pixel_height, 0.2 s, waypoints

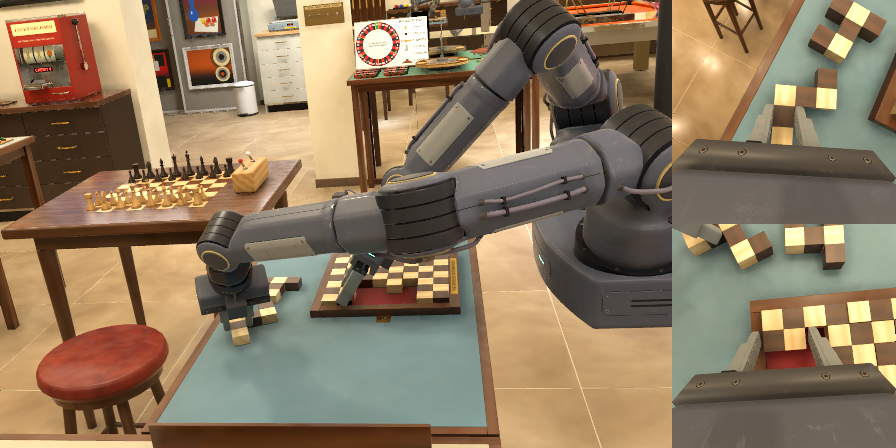R -34 517 1109, -53 84 9, 15 -1 99, 62. L -222 523 1037, -12 84 53, 97 -1 24, 27. Base. Camera 550, -3 33 94, 99 10 0

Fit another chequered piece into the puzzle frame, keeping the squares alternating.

R345288032500500500508 L236319027500500500496 B500500500
